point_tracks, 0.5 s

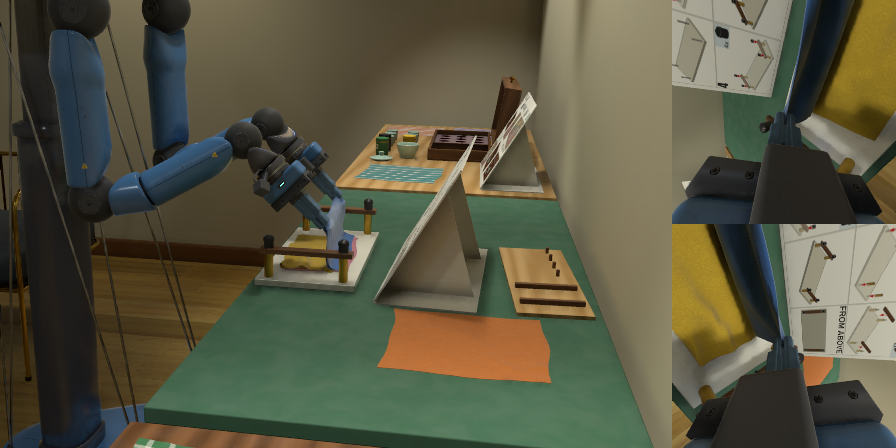R -30 -7 1644, 69 71 10, 71 -65 -27, 2. L -1 -67 1869, 69 72 10, -71 65 26, 2. Base. Camera 1338, 2 -97 -26
0: (278.6, 176.7, 1.632)
1: (316.4, 223.0, 1.647)
2: (324.1, 215.9, 1.642)
10: (298.3, 155.8, 1.857)
11: (331.3, 196.8, 1.872)
12: (338.2, 190.5, 1.866)
base: (0.000, 0.000, 0.000)

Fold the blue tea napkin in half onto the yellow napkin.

0: (272.6, 181.8, 1.637)
1: (311.3, 227.2, 1.651)
2: (318.2, 220.6, 1.645)
10: (292.4, 160.3, 1.860)
11: (326.1, 200.5, 1.875)
12: (332.5, 194.4, 1.870)
